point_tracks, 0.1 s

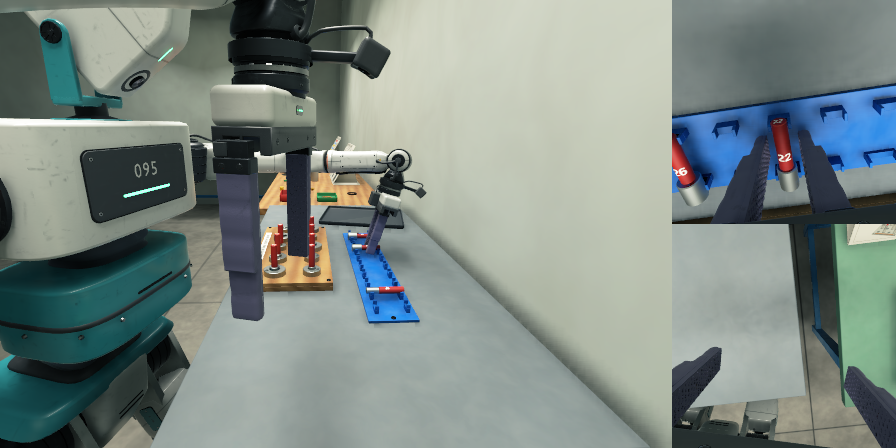R -58 45 338, -2 96 29, -19 28 -94, 128. L 98 67 974, -29 92 25, 7 29 -96, 30. Base. Camera 367, 2 -96 -29
0: (273.3, 145.9, 0.303)
1: (298.7, 243.5, 0.407)
2: (244.4, 305.6, 0.268)
10: (382.2, 207.6, 0.944)
11: (370.2, 249.4, 0.950)
12: (367.3, 243.3, 0.998)
base: (0.000, 0.000, 0.000)

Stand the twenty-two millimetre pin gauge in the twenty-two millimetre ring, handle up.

10: (382.2, 207.5, 0.944)
11: (369.4, 247.8, 0.962)
12: (368.0, 244.7, 0.986)
